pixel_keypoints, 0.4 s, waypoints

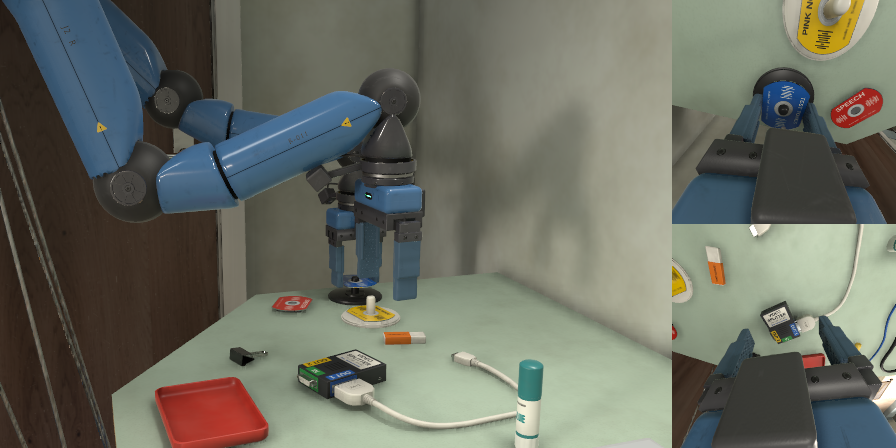R 63 69 950, 0 98 21, 39 19 -90, 94. L 34 93 1320, -1 98 21, -91 8 -41, 60. Camera 405, 0 -98 -21

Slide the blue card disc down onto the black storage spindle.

L519491503499593503536585502
